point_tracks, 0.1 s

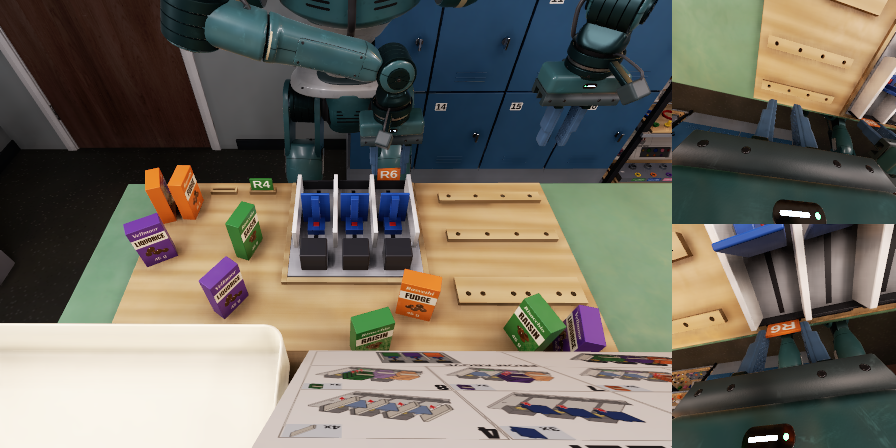R 105 -113 778, 7 64 77, -100 3 6, 45. L 360 -145 648, 1 64 77, -100 1 1, 21. Base. Camera 1447, -1 -65 -76
0: (390.3, 115.0, 0.686)
1: (404.3, 165.5, 0.776)
2: (371.5, 166.9, 0.780)
10: (586.5, 67.3, 0.556)
11: (539.3, 136.0, 0.648)
12: (564.2, 135.8, 0.647)
base: (0.000, 0.000, 0.000)

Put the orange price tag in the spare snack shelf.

0: (394.2, 118.9, 0.691)
1: (402.5, 169.3, 0.783)
2: (373.9, 169.4, 0.784)
10: (586.3, 67.3, 0.556)
11: (539.1, 136.0, 0.648)
12: (564.1, 135.8, 0.647)
